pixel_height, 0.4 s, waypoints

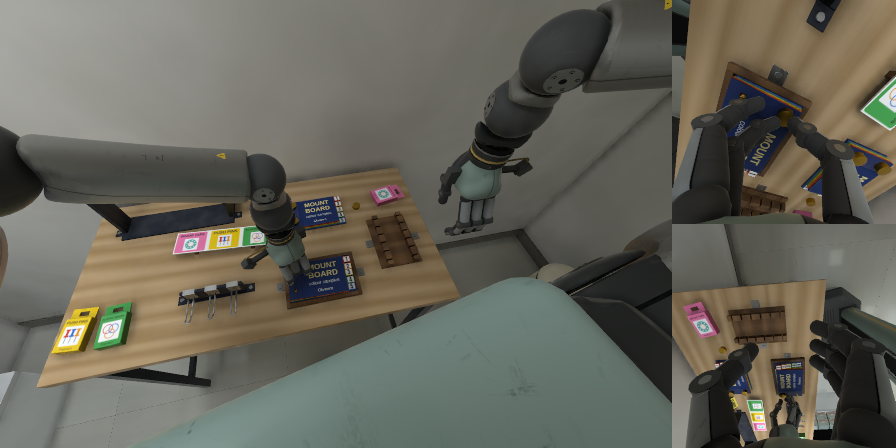R 244 427 326, 0 100 0, 20 0 -98, 60, tips 0 -39 145, 23 38 146, 0 38 146, -23 38 146. L -115 594 284, 0 100 0, -56 0 83, 7, tips 0 13 145, 23 -30 147, 0 -11 147, -23 -29 146. Base. Head -22 55. Camera 656, 0 82 57, 100 0 0

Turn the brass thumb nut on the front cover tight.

R451211229500500500501t500500500i500500500m500500500r500501500 L291267043500501500499t500500500i500500500m500500500r500500500 B500500500
